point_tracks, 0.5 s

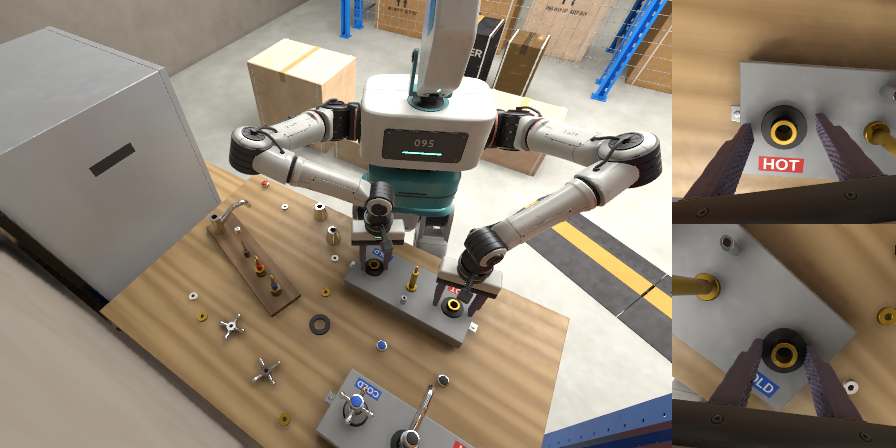R 107 114 948, 3 65 75, -100 2 3, 51. L 300 208 866, 3 63 78, -94 -25 24, 76. Base. Camera 870, -3 -63 -78
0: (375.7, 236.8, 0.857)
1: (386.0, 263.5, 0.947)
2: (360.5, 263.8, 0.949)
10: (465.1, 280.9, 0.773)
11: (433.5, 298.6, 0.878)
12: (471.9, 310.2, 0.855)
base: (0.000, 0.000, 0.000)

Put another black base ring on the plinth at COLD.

0: (375.6, 237.7, 0.860)
1: (390.4, 264.2, 0.949)
2: (356.0, 264.6, 0.952)
